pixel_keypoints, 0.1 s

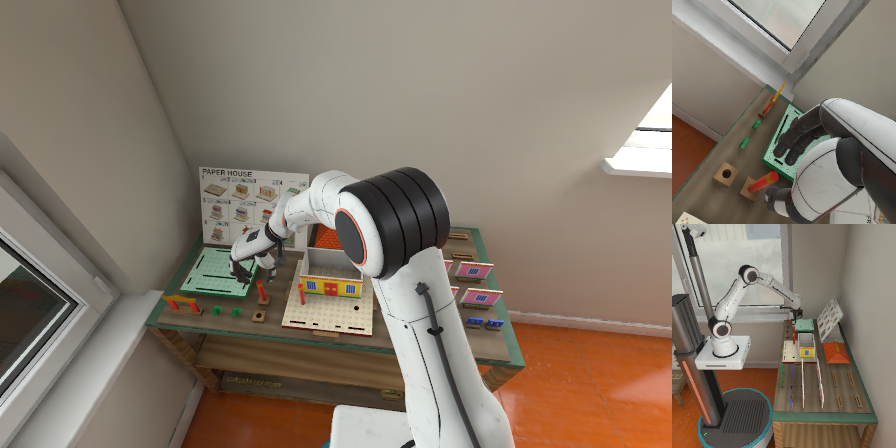R -237 161 863, 0 72 70, -99 -7 7, 43, tips 21 34 176, 34 98 178, 9 98 178, -14 57 94, -31 56 84. Base. Camera 1615, 0 -72 -70

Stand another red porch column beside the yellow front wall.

R415544508430582511413580509t500504500i500496500m500495500l500500500 B500500500
